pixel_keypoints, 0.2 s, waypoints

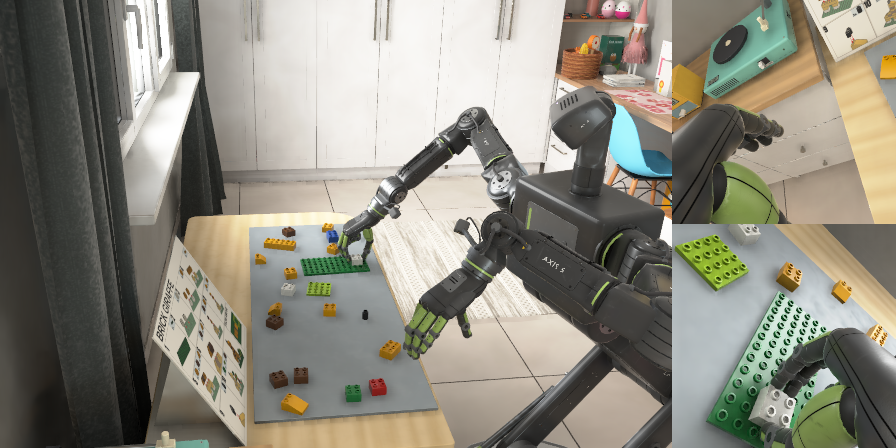R 60 93 1954, -2 91 41, -99 5 -15, 29, tips 15 25 124, 23 69 125, 7 69 125, -10 43 56, -22 42 51. L 182 204 1185, 0 92 40, 93 -15 35, 96, tips 15 12 123, 21 -106 124, 4 -106 125, -13 -107 122, -28 -104 102. Base. Camera 911, 1 -92 -40

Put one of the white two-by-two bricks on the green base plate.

R520484497528539497509541496t500498500i500503500m500503500r500500500l501500500 L605580500
